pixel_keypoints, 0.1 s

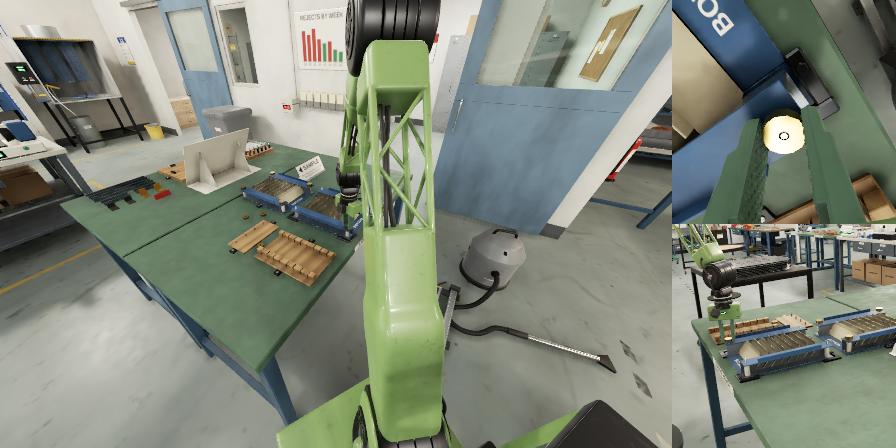R 49 13 944, 0 80 60, 61 48 -63, 25. Base. Camera 628, 0 -80 -60

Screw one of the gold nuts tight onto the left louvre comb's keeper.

R511467500509501492512505508 B500500500
